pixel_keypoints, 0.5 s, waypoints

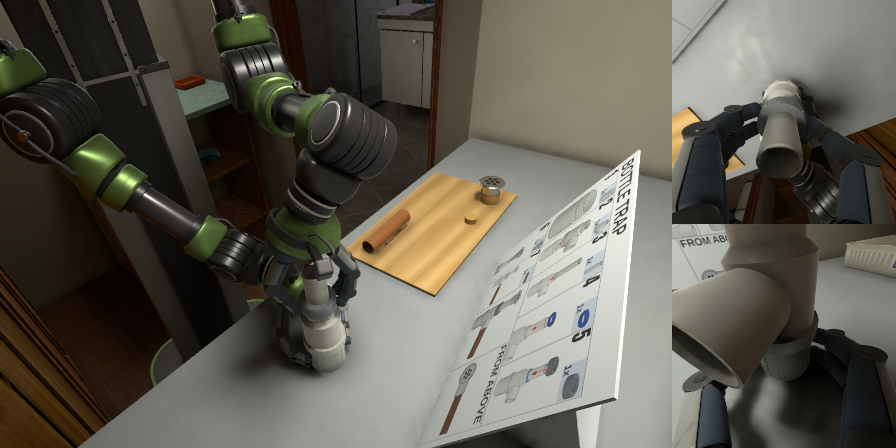R -18 191 622, 47 71 -53, -88 35 -32, 49, tips 0 -34 145, 12 33 146, -12 33 146. L -28 103 549, 10 80 59, -96 24 -16, 46, tips 0 31 145, 12 -32 147, -12 -32 146. Base. Camera 544, -10 -80 -59

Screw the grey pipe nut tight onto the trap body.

R456590501503668498472690505t500533489i500473491m500473491 L467505500476638457483580542t500504500i500497500m500499500 B500500500
